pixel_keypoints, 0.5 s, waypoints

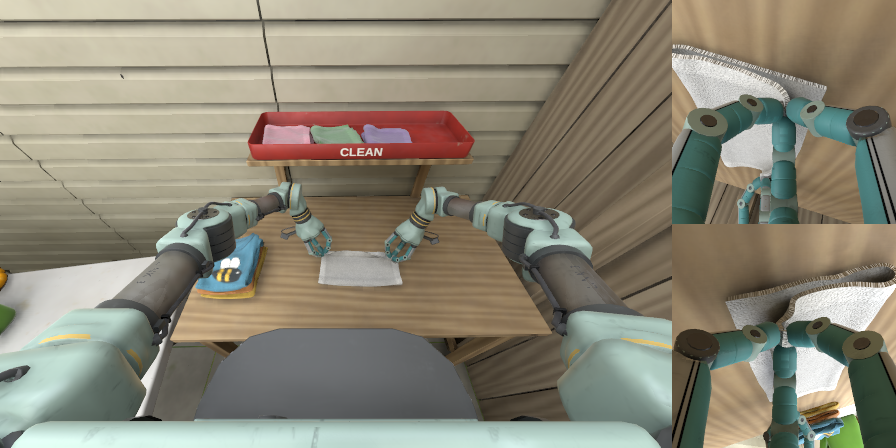R 201 112 787, -38 76 52, -54 28 -80, 5, tips 0 -11 144, 9 5 144, -9 6 144. L -48 97 797, 38 77 52, -52 -29 80, 3, tips 0 11 145, 8 -5 145, -7 -4 143. Base. Head 0 48. Camera 699, 0 -66 -75

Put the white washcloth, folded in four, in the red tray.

R575507498559541511553549486t500487503i512507503m488506503 L471500499482534513488542486t500512502i512493502m486492503 B500500500
